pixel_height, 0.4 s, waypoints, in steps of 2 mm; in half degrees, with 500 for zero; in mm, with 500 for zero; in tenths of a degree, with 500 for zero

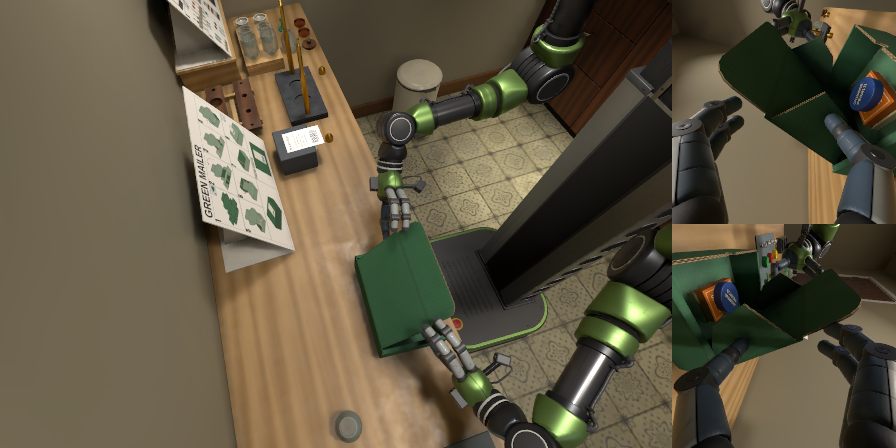R 100 667 337, 1 14 -99, 17 -98 -14, 79, tips 0 -48 146, 12 50 147, -12 45 146. L 154 669 125, -57 -9 82, 4 99 14, 91, tips 0 55 146, 12 -53 147, -12 -53 147. Base. Camera 1619, -3 88 47, 100 4 0

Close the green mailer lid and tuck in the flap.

R400234462494491528496t500500500i500495500m500500500 L434324463474509521499t500500500i500500500m500499500 B500500500
